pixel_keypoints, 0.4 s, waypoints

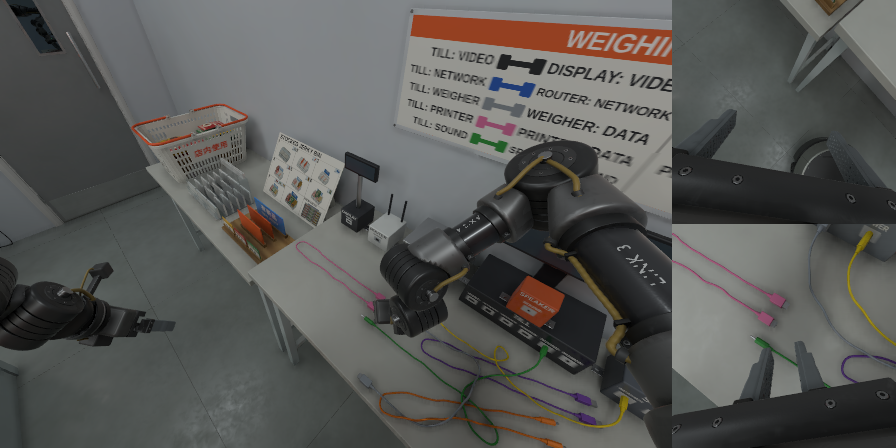R 136 218 636, -2 35 94, 100 -2 2, 27. L -424 216 574, 7 39 92, 98 11 -13, 110. Base. Head 0 42. Camera 683, 0 -74 -67

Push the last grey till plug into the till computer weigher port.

R570703366537708366554691394 L259639500 B500500500
